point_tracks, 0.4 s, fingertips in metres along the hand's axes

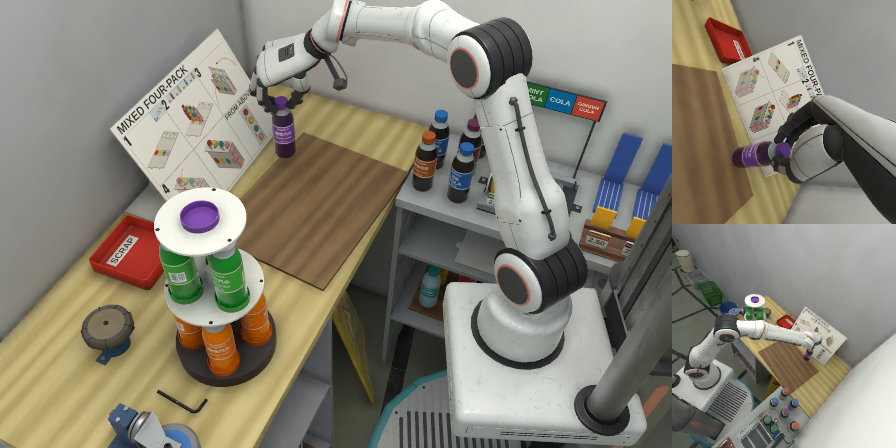R -127 -283 1490, -5 38 92, -100 4 -8, 21, tips 21 45 176, 34 87 178, 9 88 178, -14 60 80, -31 59 72. Camera 1125, 0 -67 -74
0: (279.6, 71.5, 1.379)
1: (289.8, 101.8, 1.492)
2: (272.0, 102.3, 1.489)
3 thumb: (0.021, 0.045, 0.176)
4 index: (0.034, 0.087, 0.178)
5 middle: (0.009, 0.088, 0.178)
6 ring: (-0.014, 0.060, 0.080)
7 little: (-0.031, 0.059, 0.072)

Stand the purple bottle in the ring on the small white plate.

0: (276.3, 47.4, 1.321)
1: (283.4, 80.9, 1.433)
2: (271.4, 81.4, 1.431)
3 thumb: (0.024, 0.069, 0.168)
4 index: (0.032, 0.074, 0.174)
5 middle: (0.008, 0.076, 0.172)
